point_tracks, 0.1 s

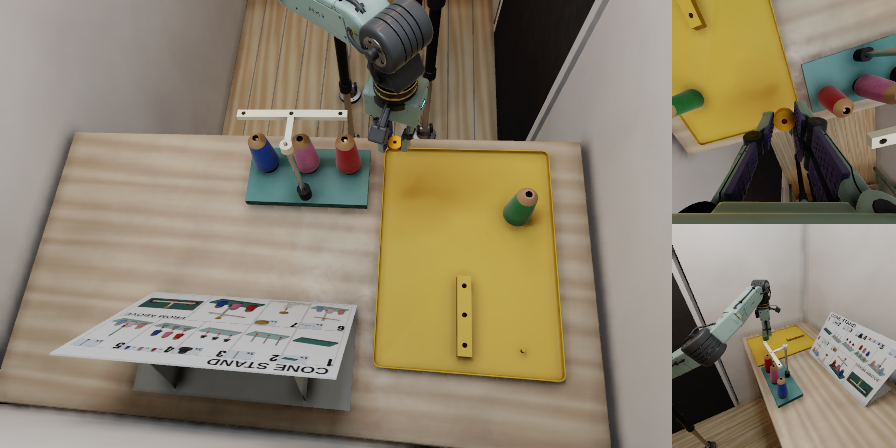R 101 -144 825, 11 36 93, -92 -32 23, 23. Base. Camera 938, -11 -36 -93
0: (394.4, 96.0, 0.713)
1: (406.4, 141.9, 0.819)
2: (382.5, 135.0, 0.830)
base: (0.000, 0.000, 0.000)

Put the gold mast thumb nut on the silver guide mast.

0: (366.5, 83.8, 0.688)
1: (375.6, 131.3, 0.796)
2: (364.7, 126.8, 0.802)
